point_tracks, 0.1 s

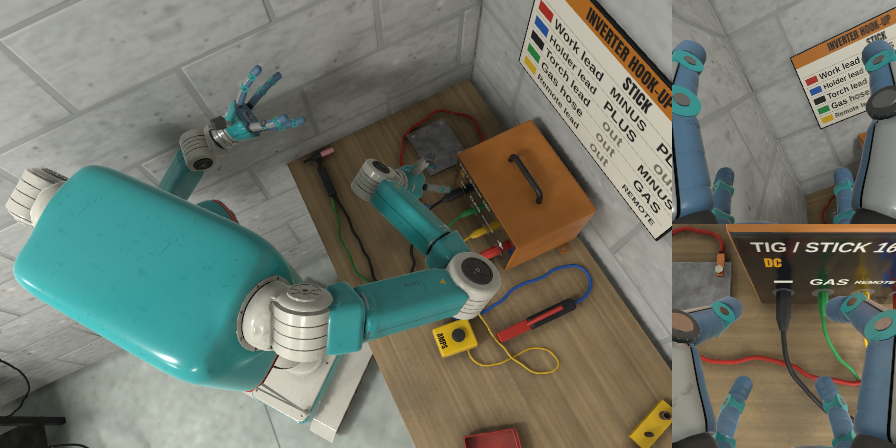R 221 -89 1193, 69 0 73, -14 98 13, 79, tips 0 -46 123, 46 0 123, 0 46 123, -47 0 123. L -112 -253 1002, 84 -45 -30, 16 74 -66, 126, tips 0 73 123, 73 0 123, 0 -73 123, -73 0 123. Base. Camera 1291, -17 -36 -92
0: (398.3, 182.5, 1.106)
1: (432.0, 164.7, 1.186)
2: (425.0, 206.2, 1.199)
3: (0.000, -0.046, 0.123)
4: (0.046, 0.000, 0.123)
5: (0.000, 0.046, 0.123)
6: (-0.047, 0.000, 0.123)
10: (232.0, 126.8, 1.038)
11: (282.1, 118.0, 0.953)
12: (275.8, 76.0, 1.050)
13: (0.000, 0.073, 0.123)
14: (0.073, 0.000, 0.123)
15: (0.000, -0.073, 0.123)
16: (-0.073, 0.000, 0.123)
base: (0.000, 0.000, 0.000)

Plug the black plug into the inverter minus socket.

done
